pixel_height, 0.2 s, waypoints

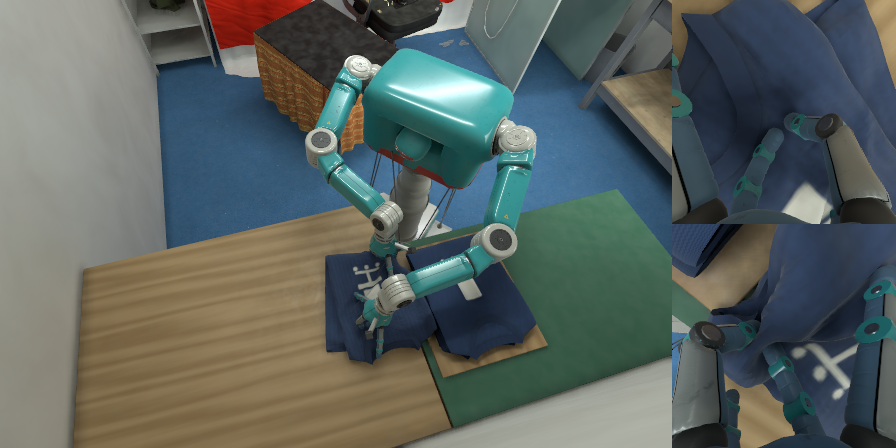R 146 1099 510, 3 99 -13, -95 -2 -31, 4, tips 0 -32 122, 85 0 117, 0 -15 117, -76 0 122. L 88 1109 304, -33 93 -14, -90 -35 -27, 6, tips 0 10 123, 96 0 108, 0 -10 123, -94 0 111. Base. Camera 1132, 0 86 50, 100 0 0

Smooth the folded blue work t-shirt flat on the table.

R381258033500500499496t500533482i500500500m500472465r500500500 L358323022500500499499t500500500i500500500m500500499r497500498 B500500500
